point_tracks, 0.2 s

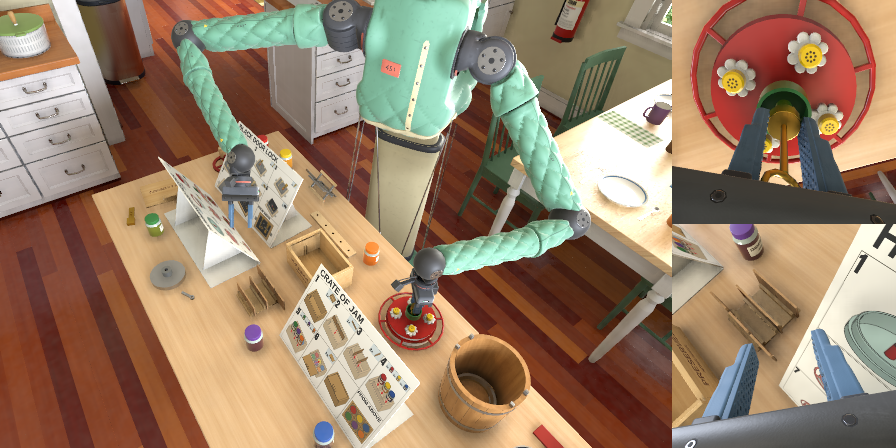R -305 0 1427, -2 100 8, -100 -2 -4, 46. L 247 251 1379, -5 68 73, -5 -73 68, 26. Base. Camera 2053, 5 -68 -73
0: (240.0, 185.3, 1.417)
1: (250.2, 223.1, 1.428)
2: (229.5, 222.7, 1.425)
10: (422.2, 281.4, 1.292)
11: (413.4, 297.7, 1.395)
12: (416.0, 310.5, 1.364)
base: (0.000, 0.000, 0.000)

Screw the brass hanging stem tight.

0: (240.0, 185.3, 1.417)
1: (250.2, 223.0, 1.428)
2: (229.5, 222.7, 1.425)
10: (422.2, 281.6, 1.293)
11: (414.7, 301.7, 1.388)
12: (414.6, 307.1, 1.374)
